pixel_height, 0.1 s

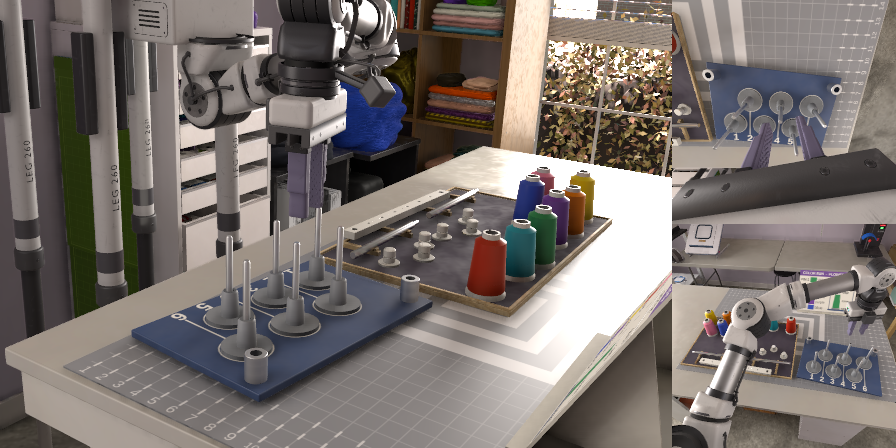R -23 261 843, 0 100 -1, -34 -1 -94, 34. Base. Camera 436, 1 32 95, 100 -4 0

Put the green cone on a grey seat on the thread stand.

R345195173500499500523 B500500500
